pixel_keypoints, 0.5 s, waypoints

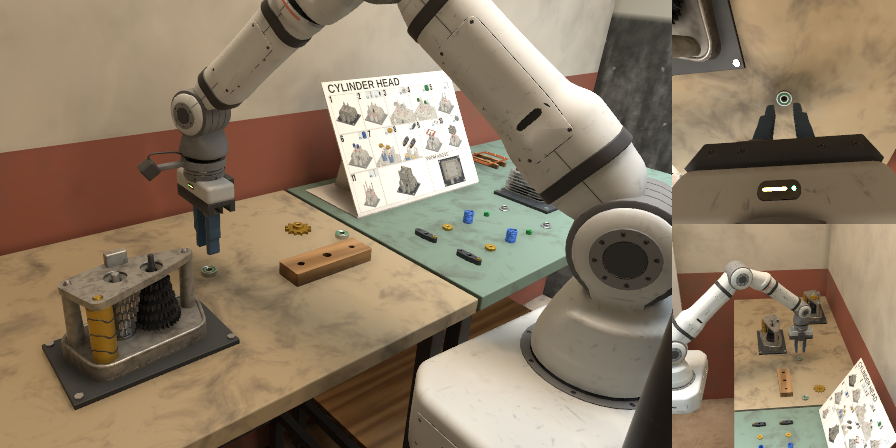R -216 31 936, -5 91 42, -63 -36 69, 26. Base. Camera 496, 6 -90 -42

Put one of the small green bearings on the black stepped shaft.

R370437506379544506367529506 B500500500
